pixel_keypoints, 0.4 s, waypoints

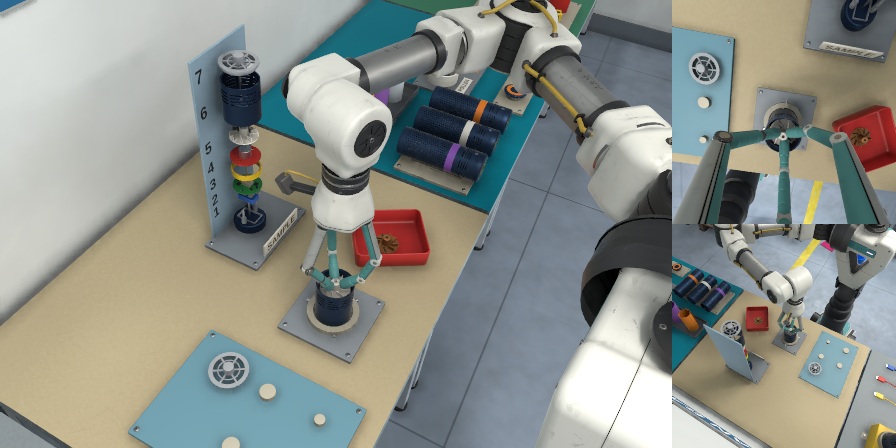R 1 84 879, -5 69 72, 75 -45 48, 9, tips 0 -12 199, 9 5 199, -9 6 199. Camera 785, 6 -69 -72

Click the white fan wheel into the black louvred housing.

R504505508494591509505582504t500507498i492494497m506494497
